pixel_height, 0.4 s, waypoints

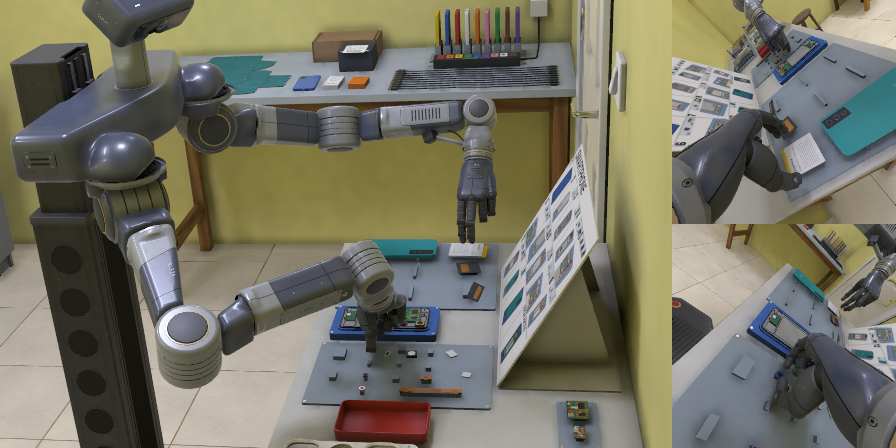R -2 882 1494, 0 100 2, 17 -2 98, 6, tips 18 32 106, 18 62 108, 6 44 74, -10 40 66, -21 39 60. L 205 838 1852, -1 100 -2, 22 3 98, 65, tips 15 -7 124, 24 -87 126, 6 -87 125, -10 -41 66, -22 -39 60. Base. Camera 895, -3 40 92, 100 8 0

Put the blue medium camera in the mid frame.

R374348005500500500499t499500500i500500500m500500500r500500500l500500500 L468228058500500500501t500500500m500500500r500500500l500500500
